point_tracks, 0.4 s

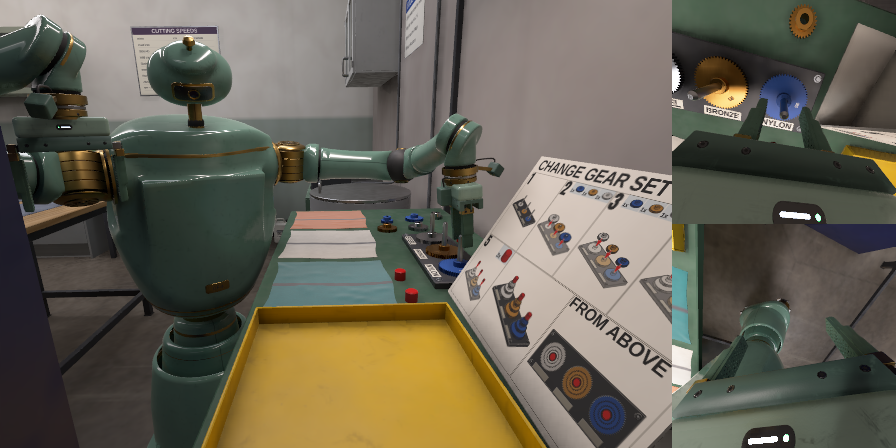R -400 -40 565, 1 97 26, -81 16 -56, 110. L 268 29 773, 13 95 27, 4 27 -96, 46. Base. Camera 322, -1 -97 -26
0: (61.5, 116.8, 0.534)
1: (125.2, 192.4, 0.601)
2: (23.7, 202.7, 0.529)
10: (459.2, 180.9, 0.741)
11: (467.2, 241.3, 0.741)
12: (455.6, 232.0, 0.805)
base: (0.000, 0.000, 0.000)

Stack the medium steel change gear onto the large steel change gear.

0: (61.7, 116.9, 0.534)
1: (125.4, 192.4, 0.601)
2: (23.9, 202.7, 0.529)
10: (453.8, 157.8, 0.775)
11: (461.0, 215.7, 0.776)
12: (450.3, 208.6, 0.839)
